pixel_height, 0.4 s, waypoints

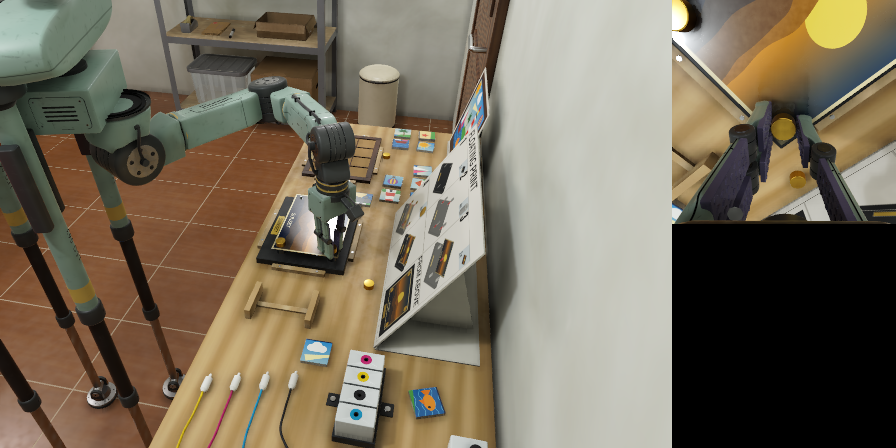R -2 700 813, 0 100 0, 79 0 61, 22. Base. Camera 757, 1 62 78, 100 -1 0

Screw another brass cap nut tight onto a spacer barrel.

R331243057500416500508 B500500500
